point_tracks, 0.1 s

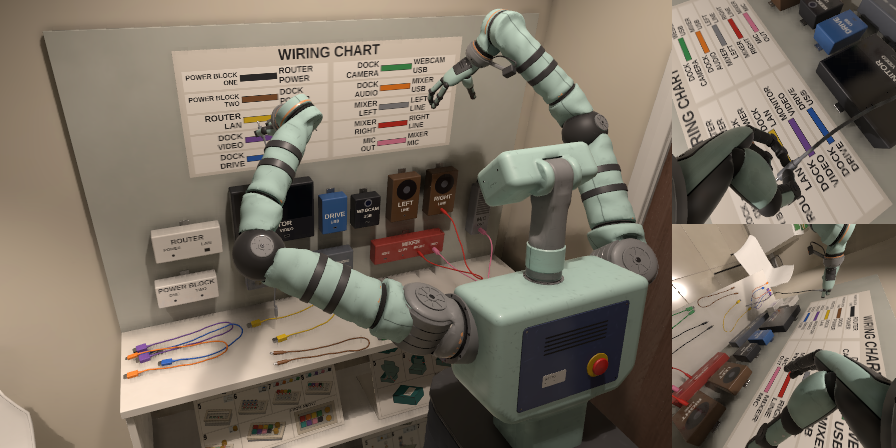R 289 -306 1217, 12 50 86, -98 19 2, 81, tips 13 -10 103, 18 89 104, 3 90 105. L -175 -212 1130, -85 14 52, -42 43 -80, 0, tips 15 -30 90, 19 -46 91, 6 -38 53. Base. Camera 921, 1 -88 -48
0: (456.8, 61.2, 1.114)
1: (472.3, 95.0, 1.216)
2: (432.0, 103.0, 1.218)
3: (0.013, -0.010, 0.103)
4: (0.018, 0.089, 0.104)
5: (0.003, 0.090, 0.105)
10: (300.8, 117.4, 1.068)
11: (255.9, 131.6, 1.122)
12: (260.7, 129.2, 1.138)
13: (0.015, -0.030, 0.090)
14: (0.019, -0.046, 0.091)
15: (0.006, -0.038, 0.053)
base: (0.000, 0.000, 0.000)

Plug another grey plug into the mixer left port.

0: (456.8, 61.1, 1.114)
1: (472.3, 95.0, 1.216)
2: (432.1, 103.0, 1.219)
10: (300.8, 117.4, 1.068)
11: (255.9, 131.6, 1.122)
12: (260.6, 129.2, 1.138)
13: (0.016, -0.037, 0.087)
14: (0.018, -0.039, 0.086)
